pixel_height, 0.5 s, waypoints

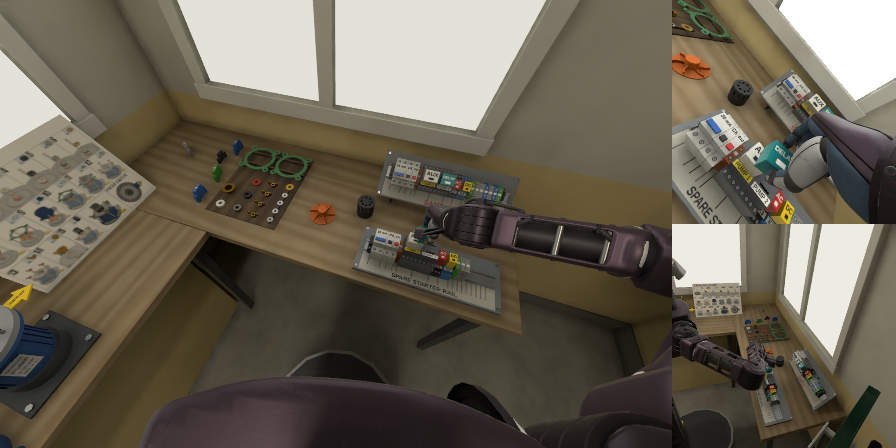R 222 499 312, 0 100 0, 10 0 100, 17, tips 14 18 104, 13 56 106, 6 38 53, -8 36 47, -18 35 43. Base. Camera 666, 0 83 56, 100 0 0

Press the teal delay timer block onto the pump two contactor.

R436240138500527500485t501513497i502486496m500500500r500500500l500499501 B500500500
